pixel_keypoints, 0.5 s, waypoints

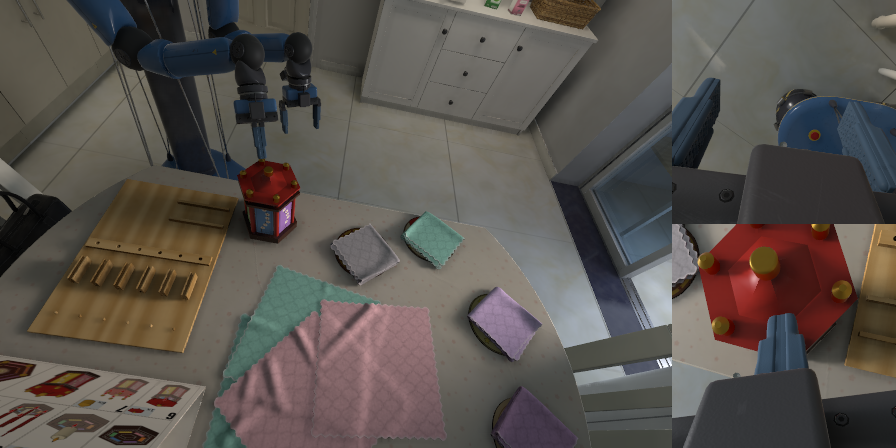R -182 -172 779, 8 96 27, -95 16 -27, 0. L -112 -312 1016, -4 75 66, -91 25 -34, 94. Base. Camera 768, 15 -57 -81

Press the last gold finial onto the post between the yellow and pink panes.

R410284450430365464405368448 L464296500448358500482350500 B500500500
